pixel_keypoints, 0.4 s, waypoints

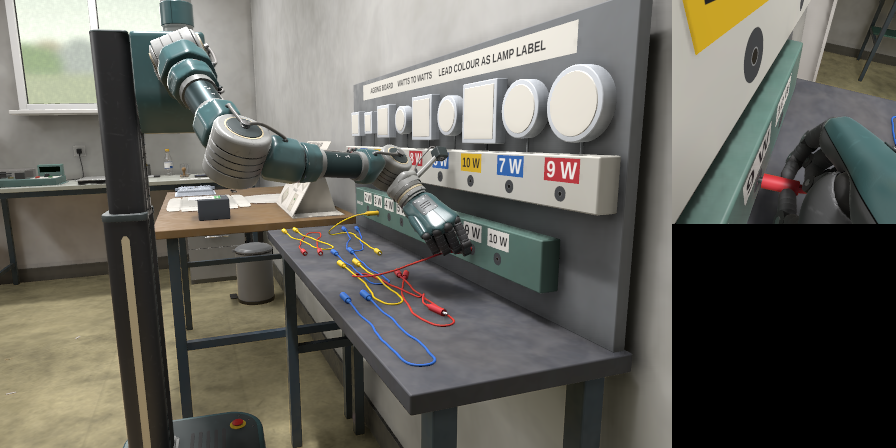R 239 59 933, 50 83 26, 23 16 -96, 0, tips 13 37 105, 18 57 108, 6 45 63, -10 43 55, -22 42 51. Base. Camera 1085, -3 -98 -18

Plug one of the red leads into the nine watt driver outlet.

R599464503624540503629543503t508522485i505478484m500499499r500500500l500500500 B500500500
